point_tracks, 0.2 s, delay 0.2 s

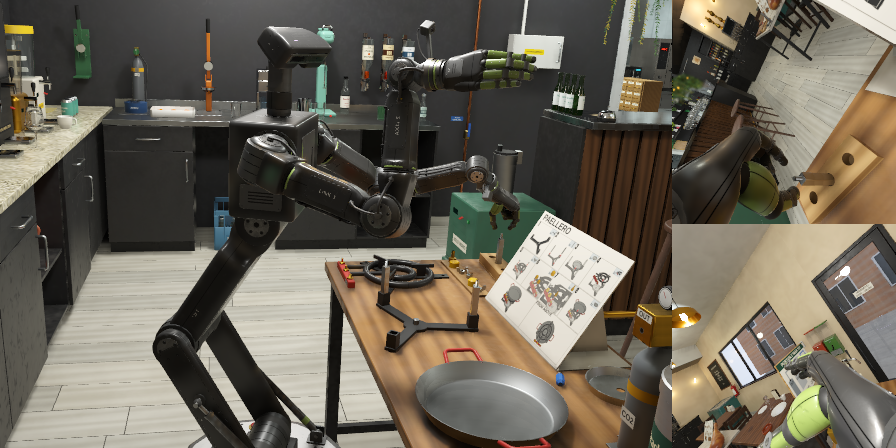R 353 -298 1301, 98 15 12, 13 -6 -99, 96, tips 15 -12 123, 21 106 124, 4 106 125, -13 107 122, -28 104 102. L 520 6 2081, -1 80 60, -100 -3 2, 18, tips 15 -23 124, 15 -70 125, 7 -44 75, -10 -40 66, -21 -39 59. Base. Camera 734, 5 -96 -28
0: (456.9, 59.1, 1.287)
1: (504.5, 78.4, 1.359)
2: (528.3, 61.5, 1.244)
3: (0.015, -0.012, 0.123)
4: (0.021, 0.106, 0.124)
5: (0.004, 0.106, 0.125)
6: (-0.013, 0.107, 0.122)
7: (-0.028, 0.104, 0.102)
10: (508.4, 193.2, 2.010)
11: (495.7, 224.9, 2.082)
12: (508.1, 225.3, 2.081)
13: (0.015, -0.023, 0.124)
14: (0.015, -0.070, 0.125)
15: (0.007, -0.044, 0.075)
16: (-0.010, -0.040, 0.066)
17: (-0.021, -0.039, 0.059)
base: (0.000, 0.000, 0.000)

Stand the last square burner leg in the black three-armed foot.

0: (456.2, 58.9, 1.287)
1: (503.9, 78.2, 1.359)
2: (527.7, 61.2, 1.244)
10: (511.4, 193.0, 2.012)
11: (498.0, 224.5, 2.085)
12: (510.1, 224.7, 2.086)
15: (0.006, -0.044, 0.075)
17: (-0.021, -0.040, 0.059)
